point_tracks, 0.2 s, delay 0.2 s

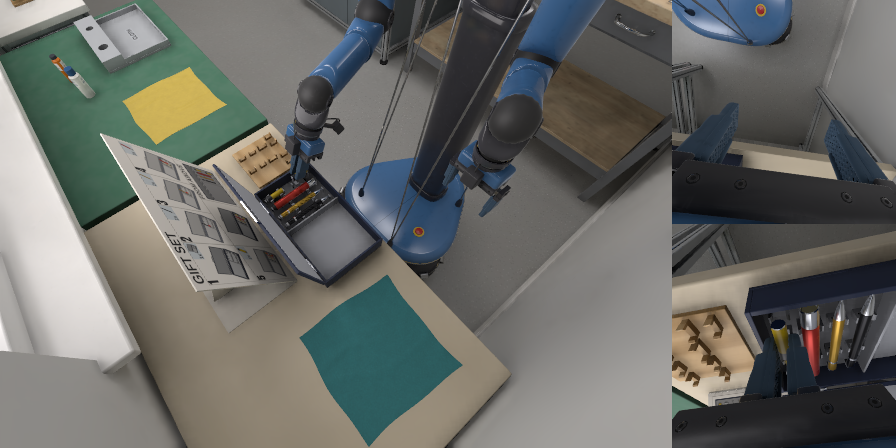R -102 -139 857, -26 63 73, 63 69 -36, 13. L 290 -66 710, 3 45 89, 63 69 -37, 94. Base. Camera 754, -3 -45 -89
0: (305.4, 133.2, 0.769)
1: (293.3, 166.9, 0.863)
2: (300.5, 174.6, 0.852)
10: (487.7, 159.0, 0.603)
11: (486.8, 210.5, 0.689)
12: (446.8, 176.7, 0.731)
base: (0.000, 0.000, 0.000)

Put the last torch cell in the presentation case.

0: (306.3, 139.1, 0.788)
1: (295.6, 173.0, 0.879)
2: (299.9, 177.6, 0.872)
